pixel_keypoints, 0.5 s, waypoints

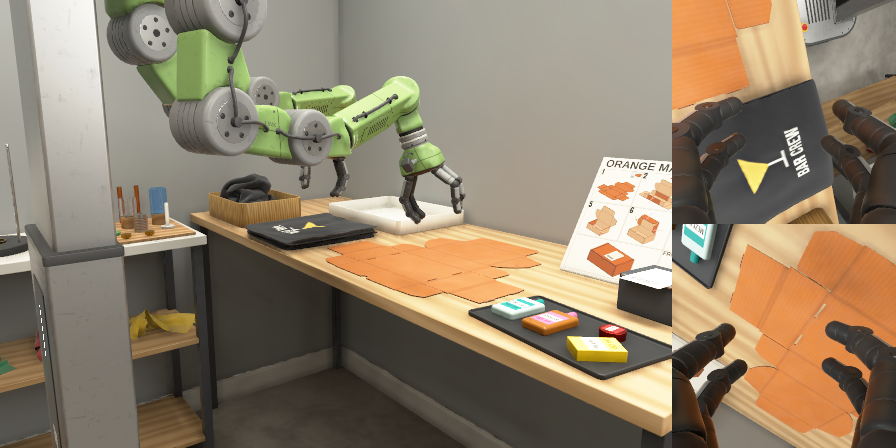R 220 -29 1203, 34 93 16, -84 22 49, 76, tips 18 -49 147, 18 43 147, -18 43 147, -18 -43 147. L -42 -101 1549, -24 97 -5, -91 -24 -34, 76, tips 18 49 147, 18 -43 147, -18 -43 147, -18 43 147. Base. Camera 1211, -1 -98 -21

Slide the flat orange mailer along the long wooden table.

R598412503642473510598498502t500502500i500504500m500504500r500496500 L516392497483438525516461494t500498499i500496500m500496500r500504500 B500500500
